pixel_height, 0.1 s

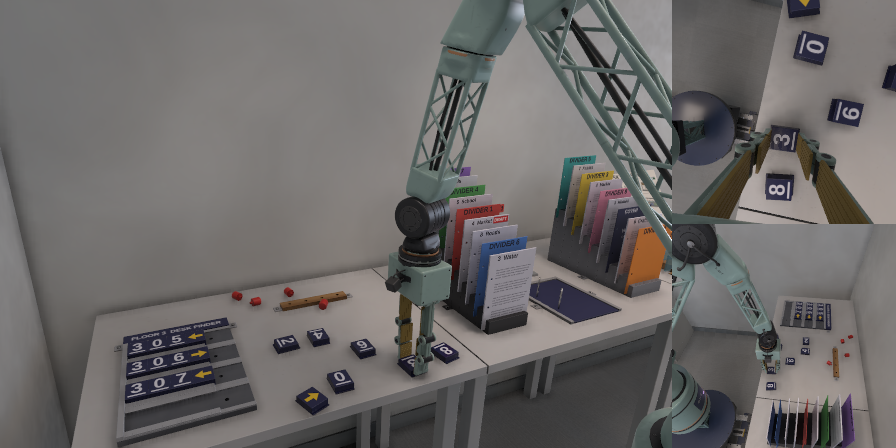R 177 607 875, 0 100 0, -46 0 89, 49. Base. Camera 639, 0 31 95, 100 0 0

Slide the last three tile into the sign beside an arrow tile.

R412351042500500500491
